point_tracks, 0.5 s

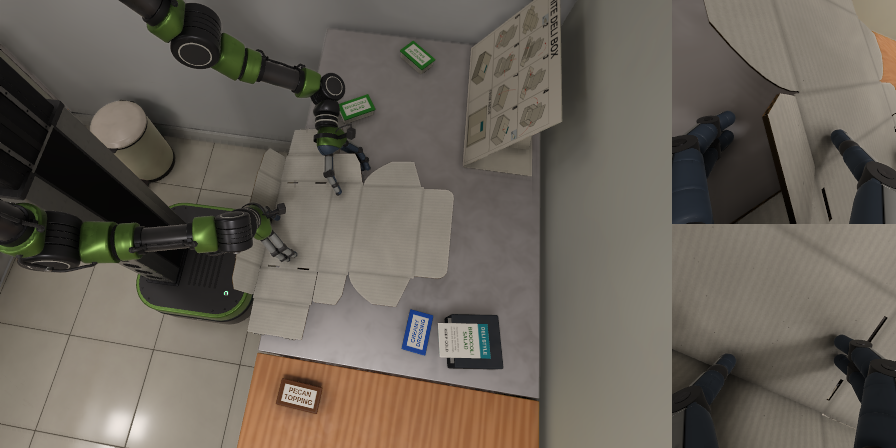R -142 31 1120, 44 32 84, 34 80 -49, 108, tips 0 -63 145, 12 62 147, -12 63 146. L 40 -126 1149, 47 81 34, -60 58 -55, 106, tips 0 61 146, 12 -60 146, -12 -63 146. Base. Camera 1084, -2 -34 -94
0: (254.2, 219.9, 1.019)
1: (274.8, 215.5, 1.151)
2: (288.4, 255.3, 1.089)
3: (0.000, -0.063, 0.145)
4: (0.012, 0.062, 0.147)
5: (-0.012, 0.063, 0.146)
10: (328.8, 137.3, 1.108)
11: (336.1, 188.9, 1.114)
12: (363.0, 164.7, 1.184)
13: (0.000, 0.061, 0.146)
14: (0.012, -0.060, 0.146)
15: (-0.012, -0.063, 0.146)
base: (0.000, 0.000, 0.000)

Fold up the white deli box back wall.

0: (255.4, 220.9, 1.028)
1: (276.4, 217.7, 1.158)
2: (288.8, 255.3, 1.098)
3: (0.000, -0.061, 0.147)
5: (-0.012, 0.055, 0.148)
10: (323.5, 161.8, 1.090)
11: (326.4, 214.6, 1.098)
12: (358.9, 190.1, 1.160)
13: (0.000, 0.062, 0.146)
14: (0.012, -0.061, 0.146)
15: (-0.012, -0.062, 0.147)
